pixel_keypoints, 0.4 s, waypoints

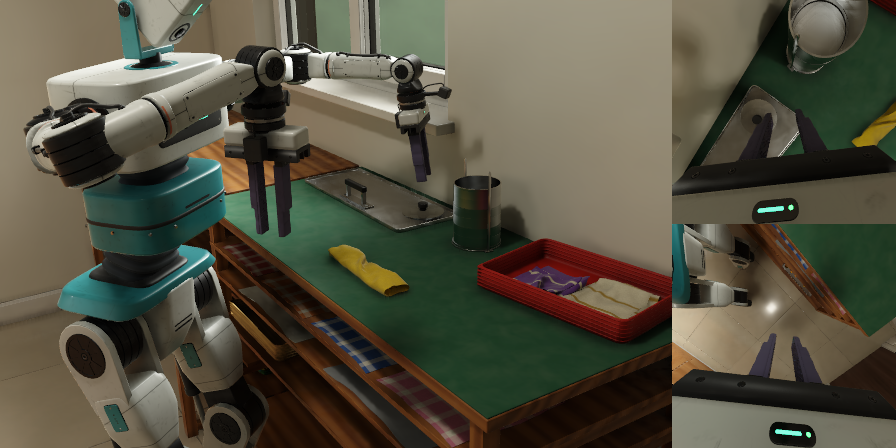R -102 4 1248, 5 93 35, 91 11 -40, 29. L 215 -124 1884, 18 93 31, -30 36 -89, 42. Base. Camera 702, -5 -93 -35

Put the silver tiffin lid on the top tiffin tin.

R431396500 L575366526587438527580426531 B500500500
